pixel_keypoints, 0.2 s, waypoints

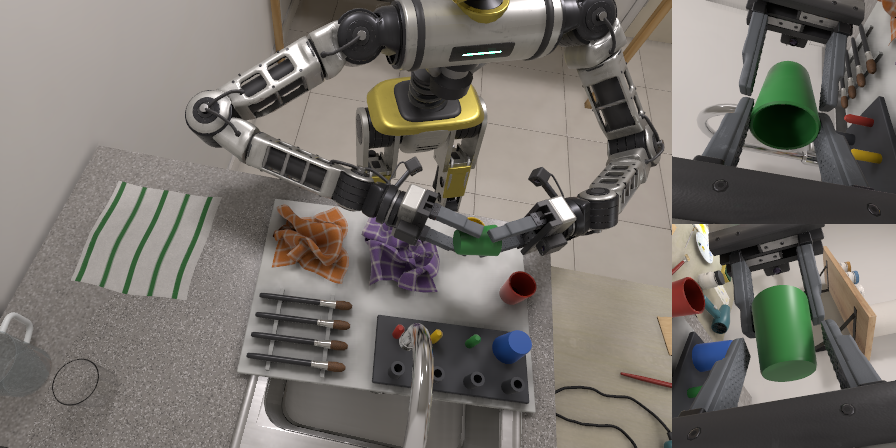R 217 25 717, 90 40 -18, 3 -46 -89, 62. L 254 30 715, -95 27 -17, -3 46 89, 51. Base. Camera 1011, 3 -46 -89

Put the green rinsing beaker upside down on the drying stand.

R563477500623535498636505504 L715497500645538497659513503 B500500500
